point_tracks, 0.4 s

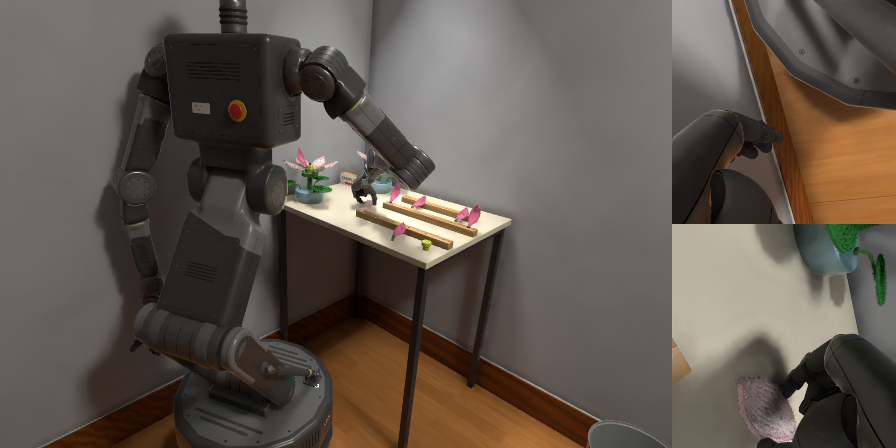R 119 -83 1532, 34 70 63, -83 -9 55, 24, tips 15 19 125, 15 73 125, 6 43 74, -10 40 66, -21 39 59. L -589 390 1263, -36 89 -28, -22 -38 -90, 96, tips 15 12 123, 21 -106 124, 4 -106 125, -13 -107 122, -28 -104 102. Base. Camera 1256, 3 -93 -36
0: (356.7, 176.4, 1.456)
1: (371.6, 201.3, 1.520)
2: (361.5, 200.5, 1.544)
3: (0.015, 0.019, 0.125)
4: (0.015, 0.073, 0.125)
5: (0.006, 0.043, 0.074)
6: (-0.010, 0.040, 0.066)
7: (-0.021, 0.039, 0.059)
10: (163.6, 312.0, 1.297)
11: (132.6, 346.9, 1.211)
12: (156.6, 350.6, 1.315)
13: (0.015, 0.012, 0.123)
14: (0.021, -0.106, 0.124)
15: (0.004, -0.106, 0.125)
16: (-0.013, -0.107, 0.122)
17: (-0.028, -0.104, 0.102)
base: (0.000, 0.000, 0.000)

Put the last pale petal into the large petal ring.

0: (355.6, 167.8, 1.448)
1: (368.7, 193.2, 1.516)
2: (362.2, 192.8, 1.531)
3: (0.016, 0.029, 0.123)
4: (0.016, 0.063, 0.124)
5: (0.006, 0.044, 0.069)
6: (-0.010, 0.040, 0.061)
7: (-0.020, 0.040, 0.055)
